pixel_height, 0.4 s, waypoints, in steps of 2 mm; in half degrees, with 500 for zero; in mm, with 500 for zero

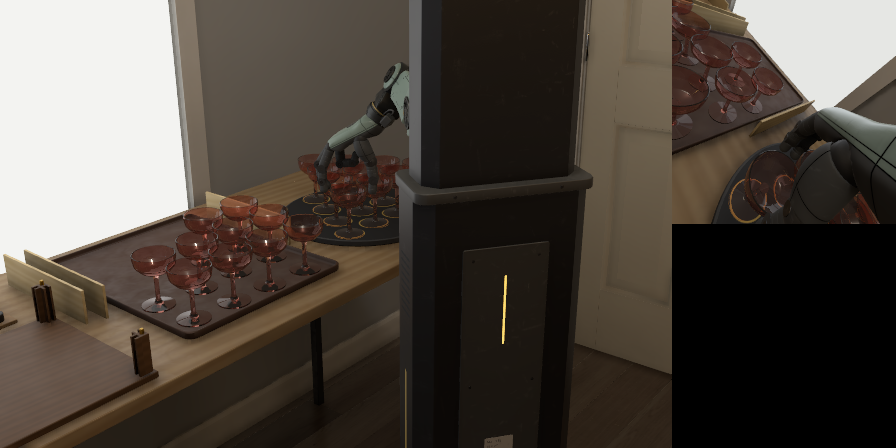R 10 599 1829, 0 100 0, -95 0 31, 90, tips 20 1 149, 31 110 150, 9 111 150, -13 48 79. Camera 1509, -1 35 94, 100 3 0

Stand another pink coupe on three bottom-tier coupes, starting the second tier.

R337164480500517501505t500498500i500502500m500502500r500500499
